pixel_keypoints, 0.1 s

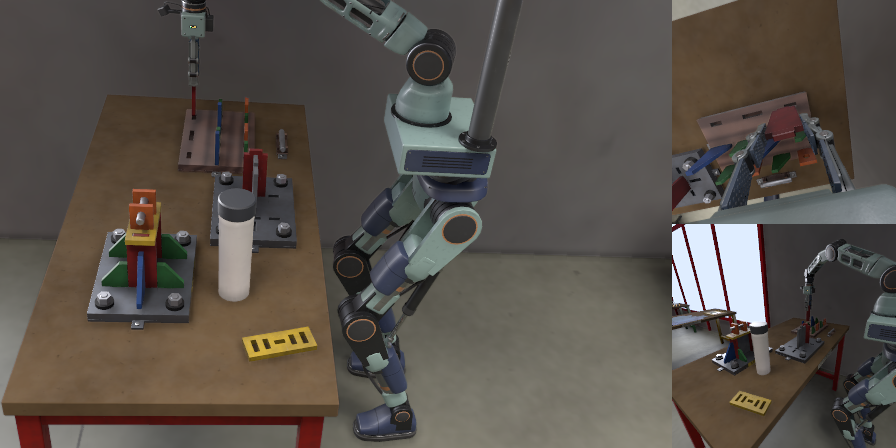R -390 -414 2174, -10 82 57, -10 -58 81, 56. Base. Camera 1839, 10 -82 -56

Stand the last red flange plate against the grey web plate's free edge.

R359206475358278477361263474 B500500500
